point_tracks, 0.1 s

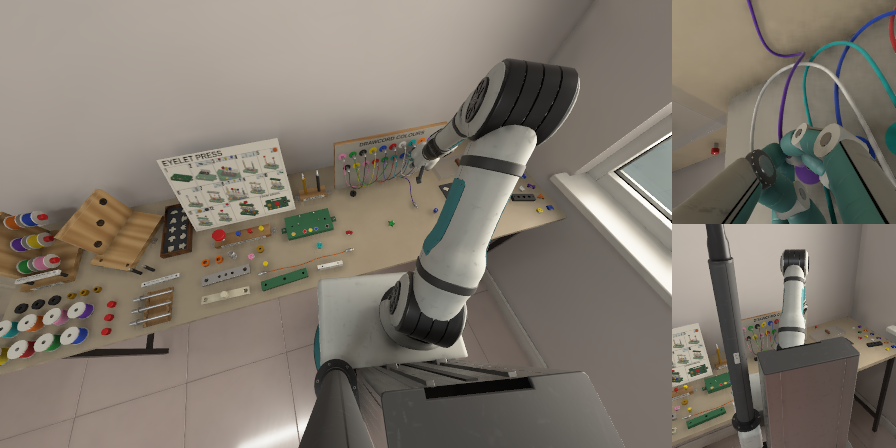R 341 -261 947, 4 -4 100, -33 -94 -2, 32, tips 0 28 100, 7 0 144, 12 19 148, -12 17 148, -8 0 144. Base. Camera 837, 0 -48 -88
0: (426.1, 153.6, 0.827)
1: (417.7, 167.1, 0.947)
2: (413.8, 155.4, 0.946)
3: (0.000, 0.028, 0.100)
4: (0.007, 0.000, 0.144)
5: (0.012, 0.019, 0.148)
6: (-0.012, 0.017, 0.148)
7: (-0.008, 0.000, 0.144)
base: (0.000, 0.000, 0.000)

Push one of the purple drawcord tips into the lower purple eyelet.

0: (426.3, 155.0, 0.828)
1: (416.9, 165.4, 0.949)
2: (414.2, 157.0, 0.946)
3: (0.000, 0.028, 0.101)
4: (-0.011, 0.002, 0.131)
5: (0.009, 0.018, 0.147)
6: (-0.008, 0.015, 0.146)
7: (0.003, 0.001, 0.138)
